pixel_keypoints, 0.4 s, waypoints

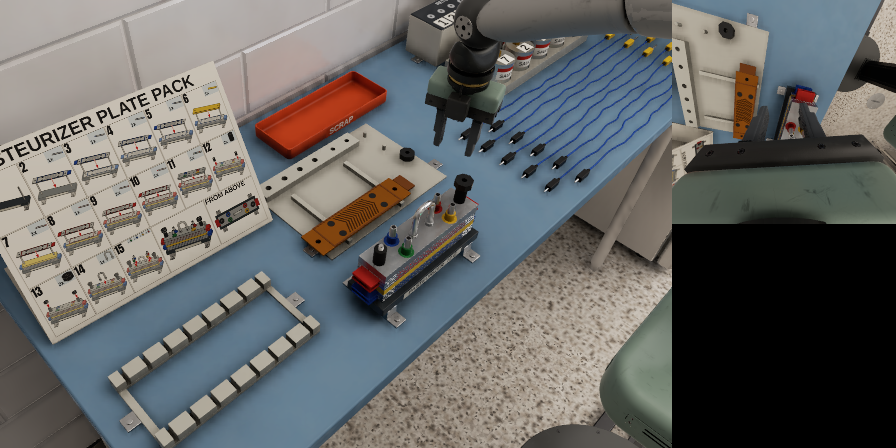R 197 -136 1061, -4 68 73, 89 35 -28, 44. Base. Camera 1724, 4 -68 -73

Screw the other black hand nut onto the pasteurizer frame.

R617258534588354514621342548 B500499500
